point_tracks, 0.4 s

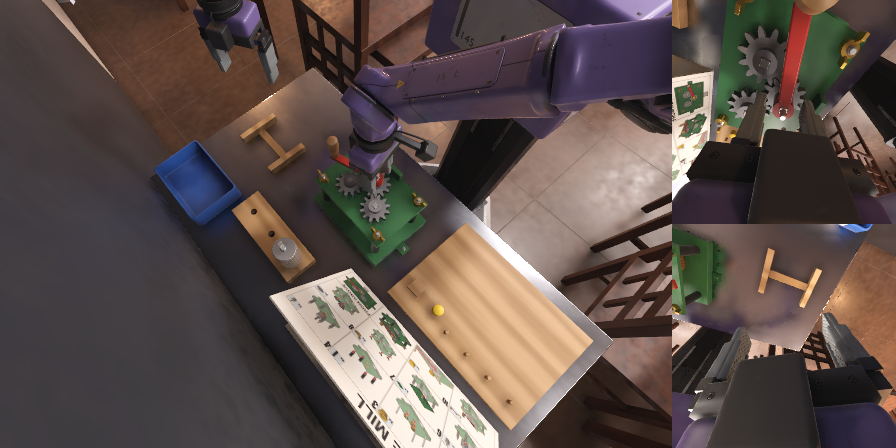R -170 -302 628, 6 35 94, -94 -30 18, 94. L 81 -94 647, 13 39 91, 59 -77 24, 44. Base. Camera 736, -6 -35 -93
0: (223.2, 6.6, 0.516)
1: (273.6, 73.4, 0.618)
2: (221.3, 60.6, 0.638)
10: (374.5, 138.3, 0.537)
11: (384.4, 164.4, 0.655)
12: (366.3, 187.9, 0.639)
base: (0.000, 0.000, 0.000)

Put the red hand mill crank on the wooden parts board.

0: (223.0, 6.6, 0.516)
1: (273.6, 73.3, 0.618)
2: (221.3, 60.7, 0.638)
10: (374.5, 138.4, 0.538)
11: (378.8, 171.7, 0.650)
12: (372.0, 180.5, 0.645)
